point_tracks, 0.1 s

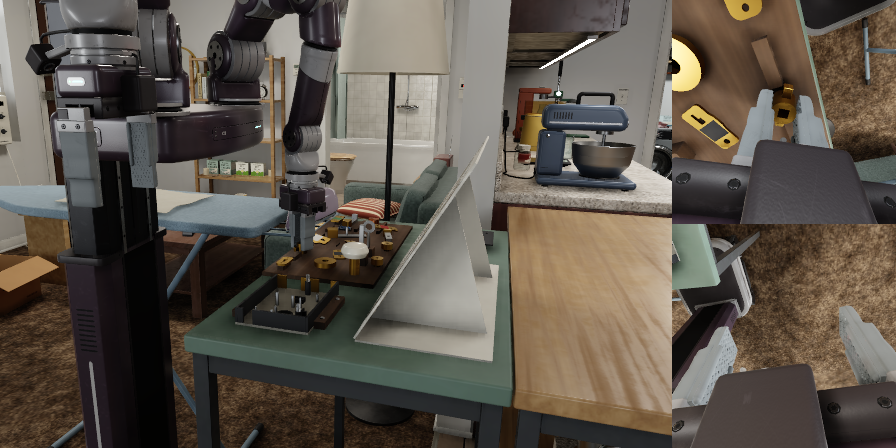R -235 -42 572, 0 97 26, -20 25 -95, 94. L -72 40 1133, -2 97 25, -70 -19 68, 21. Base. Camera 352, 1 -97 -25
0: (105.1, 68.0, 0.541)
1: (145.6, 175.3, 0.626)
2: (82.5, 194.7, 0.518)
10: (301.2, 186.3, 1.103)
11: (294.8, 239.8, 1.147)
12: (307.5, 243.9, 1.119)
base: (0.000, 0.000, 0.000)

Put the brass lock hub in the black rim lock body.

0: (105.1, 67.9, 0.541)
1: (145.6, 175.2, 0.626)
2: (82.5, 194.7, 0.518)
10: (301.3, 181.7, 1.100)
11: (298.1, 236.4, 1.137)
12: (304.3, 238.4, 1.123)
